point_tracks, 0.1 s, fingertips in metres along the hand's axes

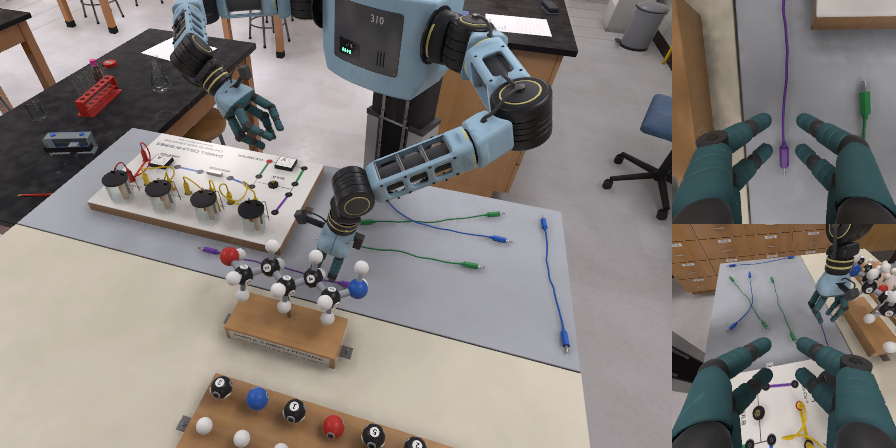R -146 -194 908, 69 70 18, -46 62 -64, 24, tips 19 -20 131, 19 20 131, -19 20 131, -19 -20 131. L -17 88 879, -21 65 73, 31 -67 68, 24, tips 19 20 131, 19 -20 131, -19 -20 132, -19 20 131. Base. Camera 1585, 2 -71 -70
0: (226.9, 91.7, 0.886)
1: (273.3, 128.6, 0.922)
2: (261.9, 138.4, 0.894)
3 thumb: (0.019, -0.020, 0.131)
4 index: (0.019, 0.020, 0.131)
5 middle: (-0.019, 0.020, 0.131)
6 ring: (-0.019, -0.020, 0.131)
10: (339.2, 228.4, 0.791)
11: (330.0, 257.3, 0.894)
12: (323.2, 272.6, 0.864)
13 thumb: (0.019, 0.020, 0.131)
14 index: (0.019, -0.020, 0.131)
15 middle: (-0.019, -0.020, 0.132)
16 ring: (-0.019, 0.020, 0.131)
base: (0.000, 0.000, 0.000)

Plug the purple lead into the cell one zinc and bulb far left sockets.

0: (226.9, 91.7, 0.886)
1: (273.3, 128.7, 0.922)
2: (261.9, 138.5, 0.894)
10: (339.8, 229.4, 0.792)
11: (329.9, 259.4, 0.892)
12: (324.4, 272.3, 0.867)
13 thumb: (0.019, 0.014, 0.131)
14 index: (0.019, -0.014, 0.131)
15 middle: (-0.019, -0.014, 0.132)
16 ring: (-0.019, 0.014, 0.131)
